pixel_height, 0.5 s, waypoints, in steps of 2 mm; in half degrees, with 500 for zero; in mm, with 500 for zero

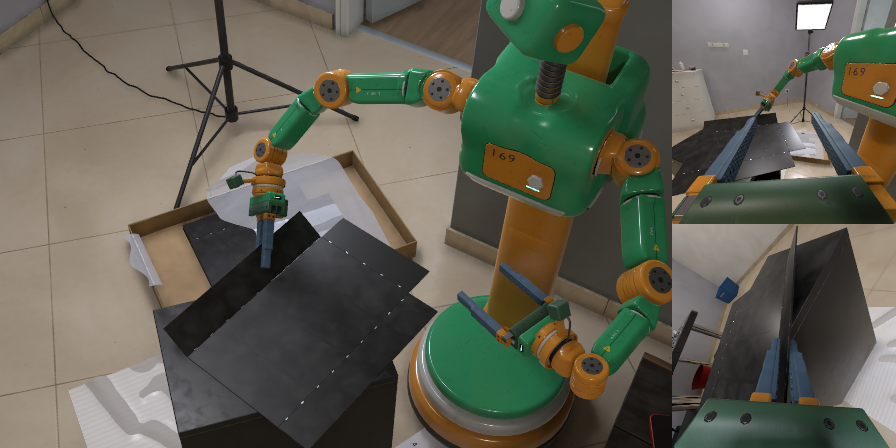R -150 1417 1155, -5 51 -86, -56 69 45, 11. L 242 1185 919, -58 7 81, 81 -8 58, 80. Camera 2093, 0 75 66, 100 0 0

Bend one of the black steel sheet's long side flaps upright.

R265262342526500532495 L485284454500500500500
